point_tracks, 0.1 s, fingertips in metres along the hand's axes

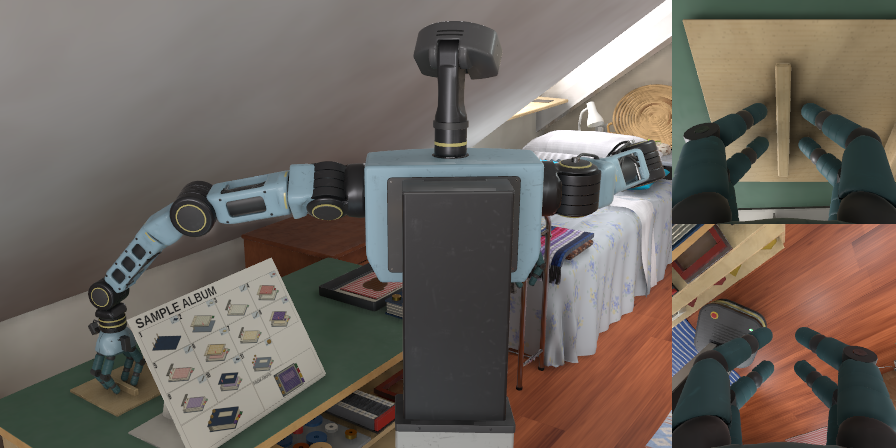R 475 141 1927, 3 96 29, 94 -13 33, 20, tips 19 -18 131, 19 18 131, -19 18 131, -19 -18 131. L -492 359 1717, 3 96 29, 64 -24 73, 30, tips 19 23 131, 19 -23 131, -19 -23 131, -19 23 131. Base. Camera 850, -3 -96 -29
0: (522.8, 233.5, 1.892)
1: (514.0, 279.3, 1.920)
2: (527.3, 277.0, 1.933)
3 thumb: (0.019, -0.018, 0.131)
4 index: (0.019, 0.018, 0.131)
5 middle: (-0.019, 0.018, 0.131)
6 ring: (-0.019, -0.018, 0.131)
10: (113.3, 332.5, 1.683)
11: (128.5, 376.4, 1.736)
12: (109.9, 385.0, 1.699)
13 thumb: (0.019, 0.023, 0.131)
14 index: (0.019, -0.023, 0.131)
15 middle: (-0.019, -0.023, 0.131)
16 ring: (-0.019, 0.023, 0.131)
base: (0.000, 0.000, 0.000)

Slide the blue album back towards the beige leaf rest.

0: (522.8, 233.4, 1.892)
1: (513.9, 279.3, 1.920)
2: (527.3, 277.0, 1.933)
10: (113.7, 332.5, 1.683)
11: (129.0, 376.3, 1.736)
12: (110.2, 385.1, 1.699)
13 thumb: (0.019, 0.024, 0.131)
14 index: (0.019, -0.024, 0.131)
